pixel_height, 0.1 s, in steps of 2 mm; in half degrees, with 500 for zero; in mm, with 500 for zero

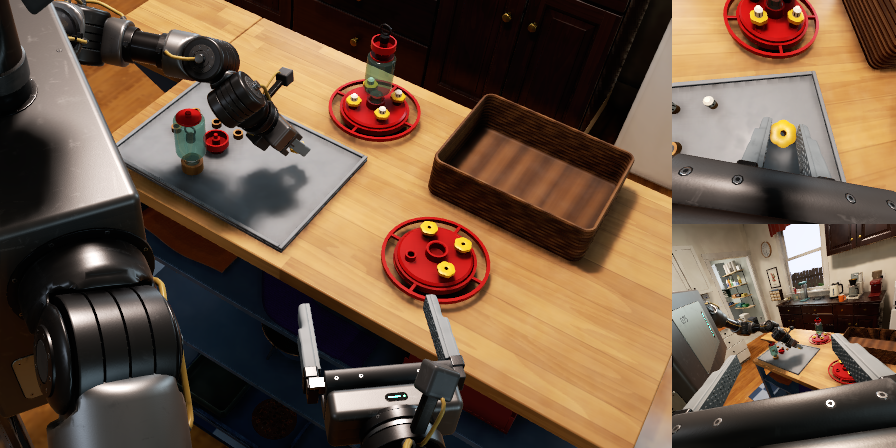R 76 608 435, -15 7 99, 99 1 15, 110. L 2 1024 1122, 51 78 38, 59 0 -80, 30. Camera 1985, 5 74 67, 100 -7 0

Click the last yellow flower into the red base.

R368315688500500500500 L319165481500505500471
